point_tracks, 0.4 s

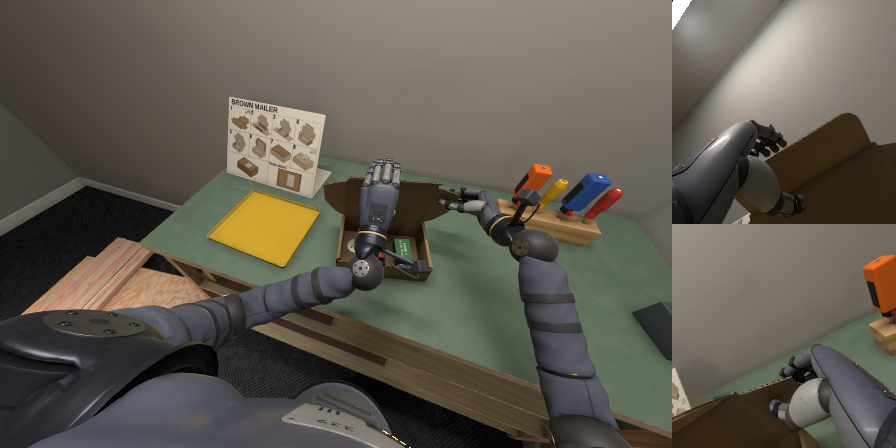R 299 -68 606, -74 -21 64, 62 -59 52, 20, tips 15 29 125, 21 62 126, 4 64 126, -12 66 121, -27 69 109. L 126 -96 530, 25 -55 79, -6 81 58, 70, tips 15 -4 125, 21 -89 125, 4 -89 125, -13 -90 121, -27 -91 109. Base. Head 19 49. Camera 1475, 0 -66 -75
0: (499.1, 204.9, 0.530)
1: (442.9, 201.8, 0.596)
2: (448.2, 194.0, 0.617)
3: (0.015, 0.029, 0.125)
4: (0.021, 0.062, 0.126)
5: (0.004, 0.064, 0.126)
6: (-0.012, 0.066, 0.121)
7: (-0.027, 0.069, 0.109)
10: (384.6, 207.7, 0.434)
11: (384.8, 199.0, 0.556)
12: (392.3, 164.1, 0.504)
13: (0.015, -0.004, 0.125)
14: (0.021, -0.089, 0.125)
15: (0.004, -0.089, 0.125)
16: (-0.013, -0.090, 0.121)
17: (-0.027, -0.091, 0.109)
base: (0.000, 0.000, 0.000)
head: (0.335, 0.849)

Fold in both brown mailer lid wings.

0: (499.1, 204.9, 0.530)
1: (443.5, 200.9, 0.598)
2: (447.5, 194.9, 0.614)
3: (0.015, 0.028, 0.125)
4: (0.021, 0.051, 0.126)
5: (0.004, 0.054, 0.126)
6: (-0.012, 0.057, 0.121)
7: (-0.027, 0.068, 0.109)
10: (382.2, 220.0, 0.457)
11: (383.0, 209.2, 0.579)
12: (390.0, 177.0, 0.527)
14: (0.021, -0.089, 0.126)
16: (-0.013, -0.089, 0.122)
17: (-0.027, -0.092, 0.108)
head: (0.334, 0.849)
